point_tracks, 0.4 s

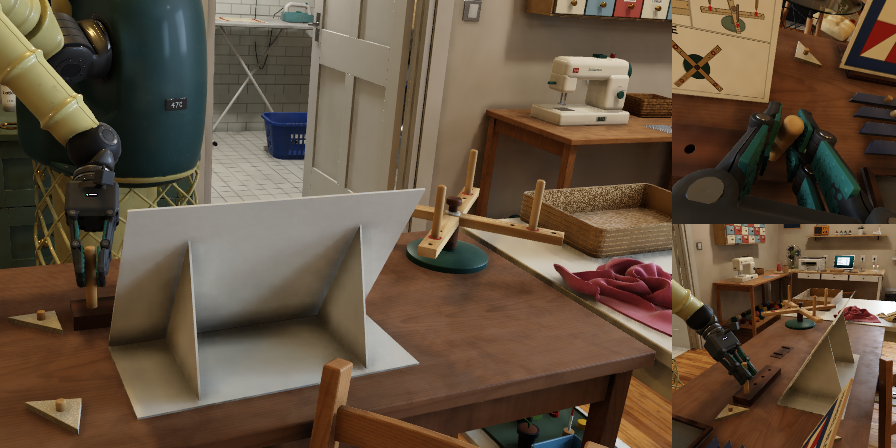R -375 70 1149, 13 86 -49, -97 1 -25, 17. Camera 567, 8 -94 -33
0: (91.8, 202.0, 1.207)
1: (102.6, 268.3, 1.153)
2: (77.3, 268.9, 1.144)

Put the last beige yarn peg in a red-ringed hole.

0: (91.3, 198.6, 1.205)
1: (96.3, 264.9, 1.149)
2: (82.6, 265.2, 1.144)
